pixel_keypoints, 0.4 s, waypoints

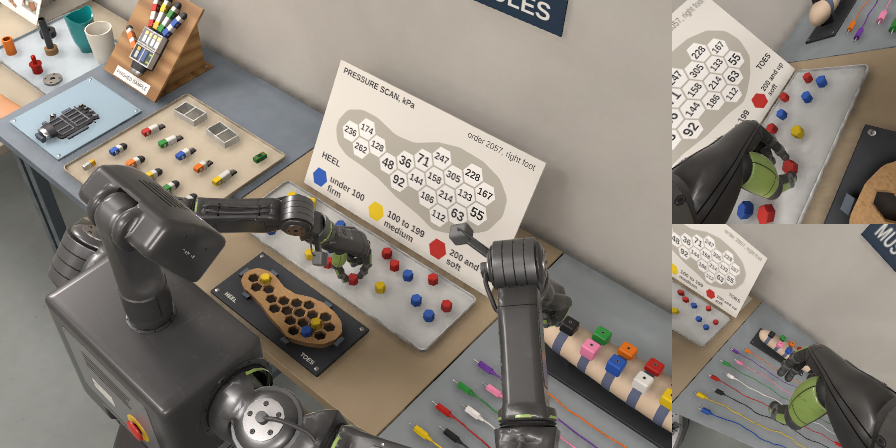R 271 154 1254, -11 77 63, 71 -38 59, 38, tips 15 21 124, 24 73 125, 6 73 125, -10 40 66, -21 39 59. L 37 108 1777, 4 70 71, -96 21 -16, 8, tips 15 -30 124, 15 -62 126, 7 -43 74, -10 -41 66, -21 -39 60. Base. Camera 1373, -4 -70 -71

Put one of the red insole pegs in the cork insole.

R700564500669665501690641499t500500500i500501500m500500500r500500500l500500500 L512506486508567487518564487t501495499i501505499m500500496r500500496l500500497 B500500500
